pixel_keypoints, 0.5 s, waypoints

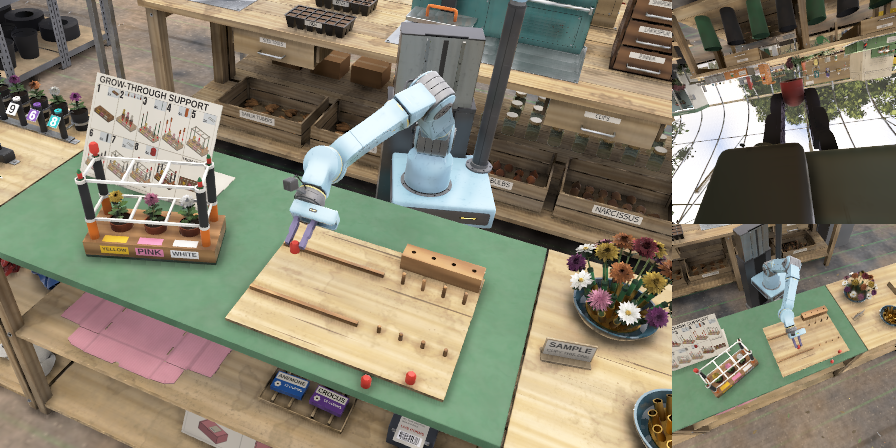R -94 33 1304, -36 86 -36, 92 28 -27, 21. Base. Camera 1064, 5 -78 -63

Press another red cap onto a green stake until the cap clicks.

R427377546397436550404441553 B500500500
